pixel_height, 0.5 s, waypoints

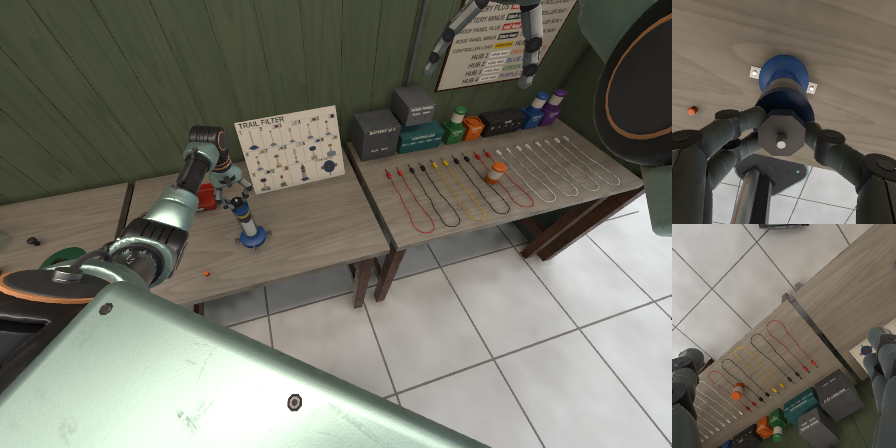R 229 195 447, 0 100 0, -93 0 37, 126, tips 0 -75 146, 12 74 147, -12 74 147. L -324 646 557, 0 100 0, 88 1 47, 27, tips 0 22 145, 12 -22 146, -12 -23 146. Base. Camera 865, 0 81 58, 100 0 0

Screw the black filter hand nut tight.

R476069670 L236200220500622500485t500477490i500519494m500521493 B500500500
